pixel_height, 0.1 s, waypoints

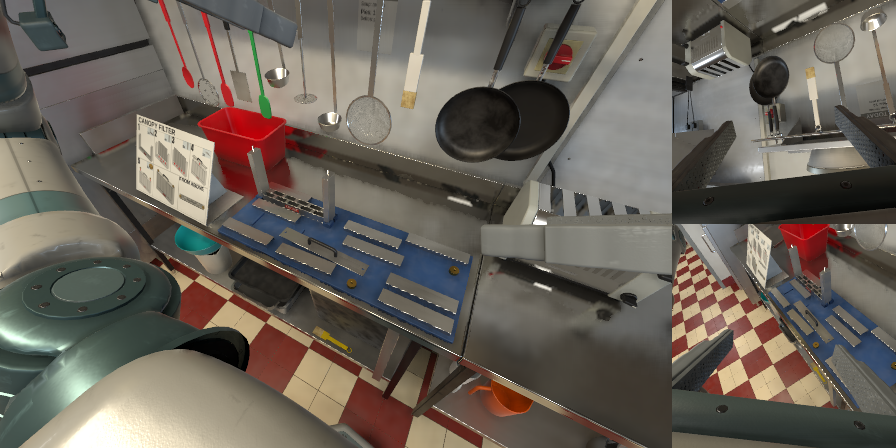R 184 186 164, -56 60 57, 82 37 43, 128. L -99 70 420, 73 45 52, -59 2 81, 128. Base. Head 35 46. Camera 713, 0 72 69, 100 0 0

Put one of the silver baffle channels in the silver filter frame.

R531231528500500500500 L256022643500500500500 B503567510
